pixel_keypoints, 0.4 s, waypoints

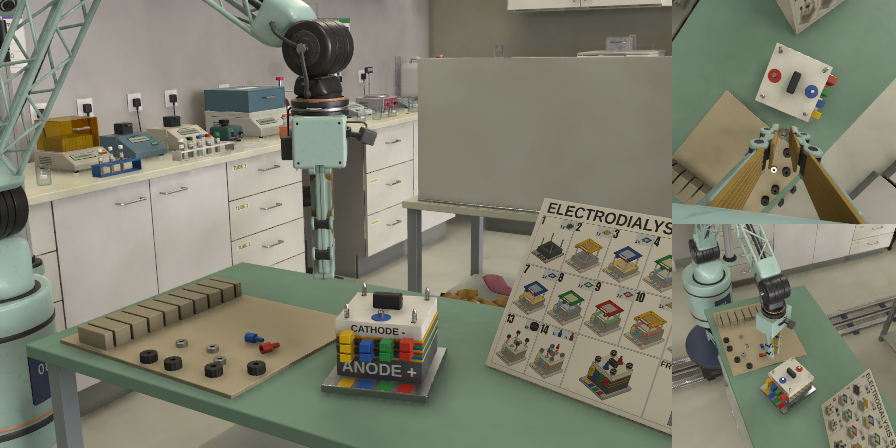R -20 61 1283, 2 97 25, -3 25 -97, 20. Base. Camera 1397, -3 -97 -23

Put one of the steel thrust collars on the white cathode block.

R506472468509578467507588469 B500500500
